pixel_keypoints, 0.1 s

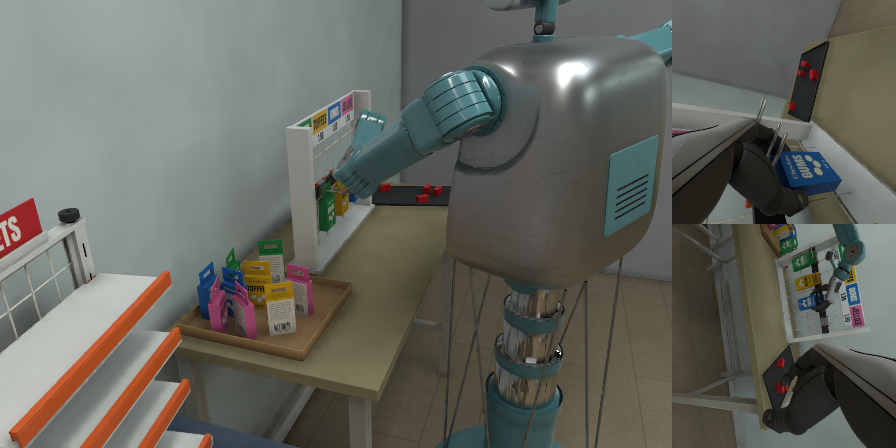R 538 -165 1692, -3 57 82, -100 2 -5, 24, tips 15 20 124, 15 74 126, 6 43 74. L 53 -142 1624, -44 73 53, -37 39 -85, 54, tips 16 -13 124, 24 -82 125, 7 -82 125. Base. Camera 703, -4 -91 -40

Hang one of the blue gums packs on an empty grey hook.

Rt501500500i500500500m500500500 L537375500514430504521420496t499495500i500502500m500503500 B500500500
